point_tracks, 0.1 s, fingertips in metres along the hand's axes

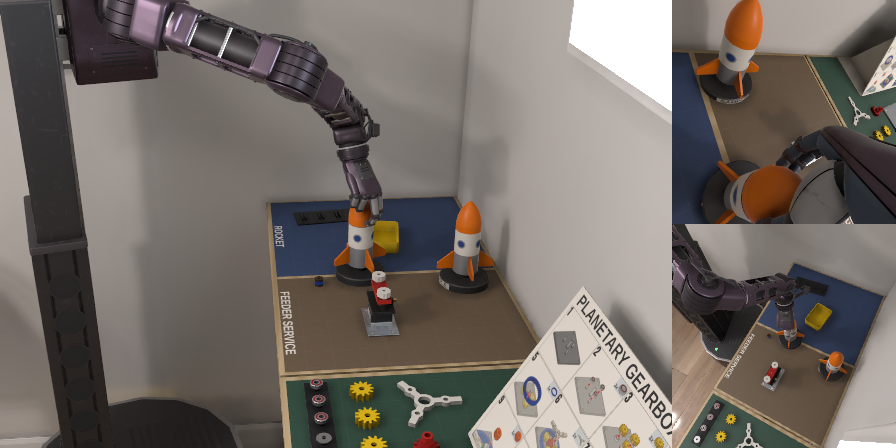R 54 -25 1713, -17 75 64, 55 61 -57, 46, tips 12 10 104, 20 69 105, 5 69 105, -8 35 49, -18 34 44. Base. Camera 873, 1 -90 -44
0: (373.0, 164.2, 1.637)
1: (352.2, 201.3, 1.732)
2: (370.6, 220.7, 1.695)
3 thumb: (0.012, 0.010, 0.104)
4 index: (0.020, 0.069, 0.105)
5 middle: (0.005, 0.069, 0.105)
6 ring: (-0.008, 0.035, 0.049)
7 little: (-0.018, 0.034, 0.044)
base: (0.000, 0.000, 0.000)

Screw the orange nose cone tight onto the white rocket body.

0: (365.6, 164.9, 1.633)
1: (358.5, 202.4, 1.732)
2: (362.8, 219.0, 1.695)
3 thumb: (0.014, 0.016, 0.104)
4 index: (0.020, 0.065, 0.105)
5 middle: (0.005, 0.066, 0.105)
7 little: (-0.018, 0.034, 0.045)
